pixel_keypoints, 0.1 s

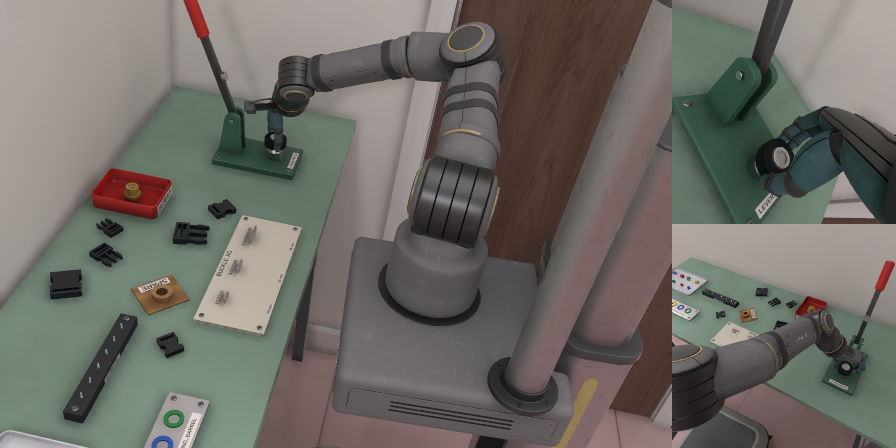R -120 -167 1444, -12 78 61, -16 -62 77, 36, tips 11 15 104, 18 64 105, 4 64 105. Base. Camera 827, 12 -78 -61

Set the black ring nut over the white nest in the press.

R443291499436381503442364497t501501500i500499500 B500500500
